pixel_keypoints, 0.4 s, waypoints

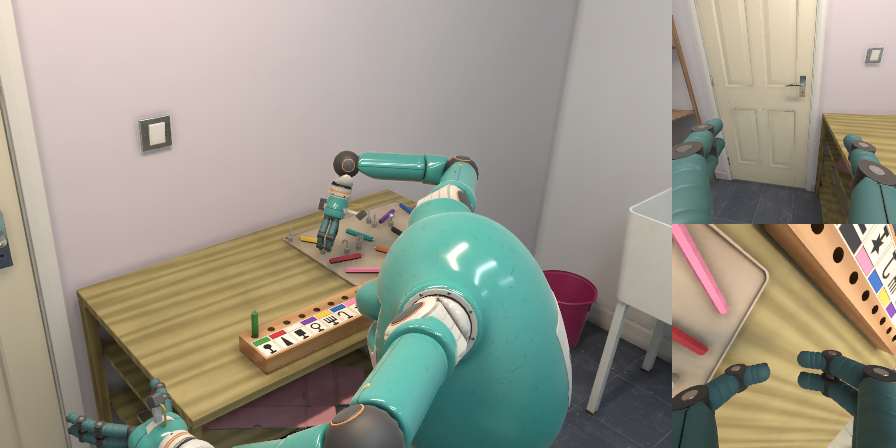R -27 70 1833, -24 96 14, -19 9 -98, 25, tips 0 -22 130, 12 21 130, -12 21 130. L -354 294 1121, -75 -27 61, 67 -26 70, 126, tips 0 75 145, 12 -74 147, -12 -74 147. Base. Camera 977, 3 -89 -45

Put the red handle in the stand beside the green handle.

R507472530501526546506537545t500500500i500500500m500500500 L326817500 B500500500
